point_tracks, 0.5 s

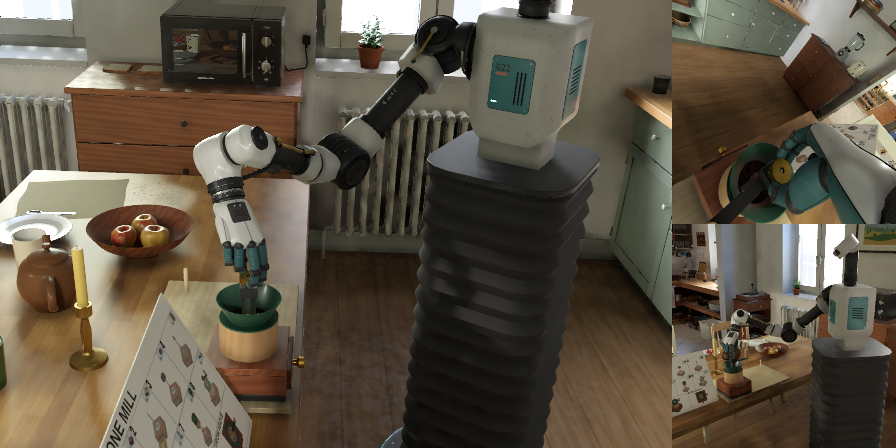R -159 92 1380, -5 91 41, 49 38 -79, 34, tips 15 23 124, 24 72 125, 7 72 125, -10 40 66, -22 39 60. Base. Camera 902, 4 -91 -41
0: (247.8, 213.1, 1.331)
1: (241.9, 267.3, 1.401)
2: (253.8, 280.1, 1.359)
3: (0.015, 0.023, 0.124)
4: (0.024, 0.072, 0.125)
5: (0.007, 0.072, 0.125)
6: (-0.010, 0.040, 0.066)
7: (-0.022, 0.039, 0.060)
base: (0.000, 0.000, 0.000)

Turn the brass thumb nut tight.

0: (247.7, 213.4, 1.330)
1: (246.8, 267.5, 1.402)
2: (248.6, 280.5, 1.357)
4: (0.024, 0.067, 0.125)
5: (0.007, 0.069, 0.125)
7: (-0.021, 0.039, 0.060)
